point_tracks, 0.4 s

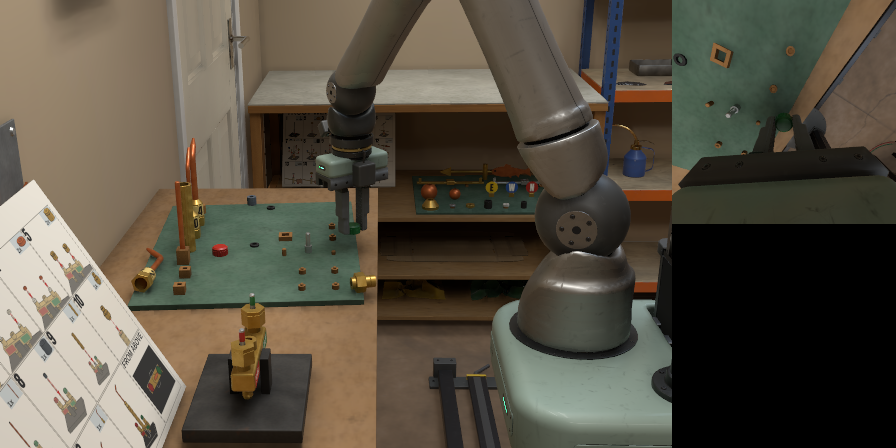R 27 0 1449, 2 94 35, 84 -20 50, 24. Base. Camera 549, -2 -94 -35
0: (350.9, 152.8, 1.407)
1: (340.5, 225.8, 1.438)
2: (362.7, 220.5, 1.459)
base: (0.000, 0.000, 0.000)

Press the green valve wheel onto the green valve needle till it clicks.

0: (325.4, 132.7, 1.315)
1: (321.6, 209.7, 1.352)
2: (332.4, 207.1, 1.362)
